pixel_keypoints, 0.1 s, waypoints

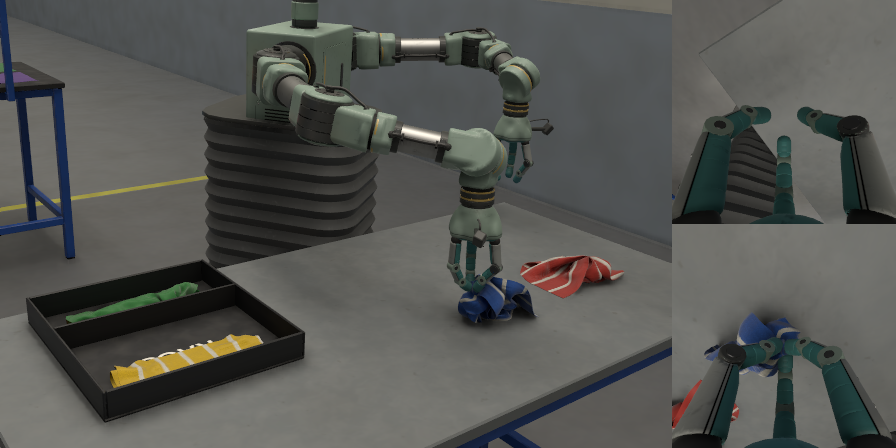R 245 107 1425, -1 95 30, -81 -18 55, 3, tips 0 -10 146, 6 4 145, -9 7 146. L 423 -121 1942, -4 94 34, 66 28 -70, 35, tips 0 26 147, 22 -13 147, -22 -13 147. Base. Camera 655, 4 -94 -34

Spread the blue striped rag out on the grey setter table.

R636480502644579498621570507t500524484i473483476m529481475 L674355496679431495658422498i501500500m500500500 B501500500
